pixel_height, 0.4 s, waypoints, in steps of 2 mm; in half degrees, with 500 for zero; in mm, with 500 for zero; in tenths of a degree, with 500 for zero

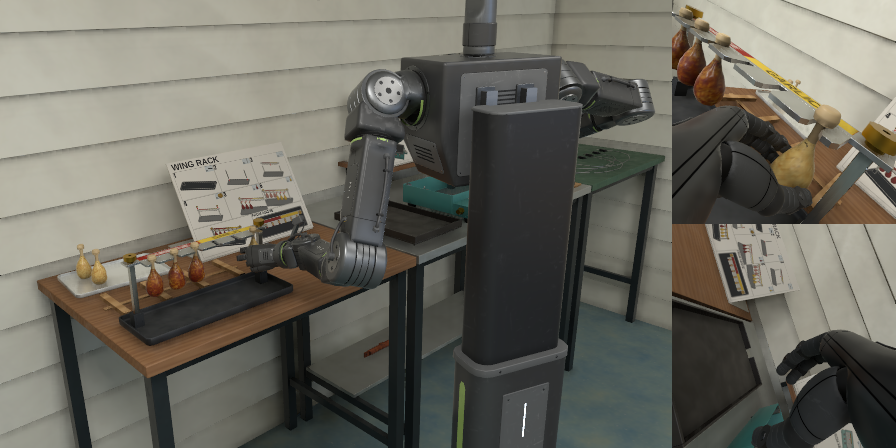R 396 474 1848, -20 82 54, -90 -37 23, 50, tips 12 8 105, 20 71 105, 5 70 105, -8 34 55, -18 33 50. L -213 569 1476, -28 38 88, 96 4 29, 32, tips 14 -19 106, 19 -63 107, 3 -63 107, -8 -34 56, -17 -33 50. Base. Camera 1534, -1 32 95, 100 2 0

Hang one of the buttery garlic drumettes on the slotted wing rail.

R471174530500500500499t500500500i500500500m500500500r500500499l500500500 L254252483500500500504t500503500i500497500m500497500r500500499l500500500 B500500500
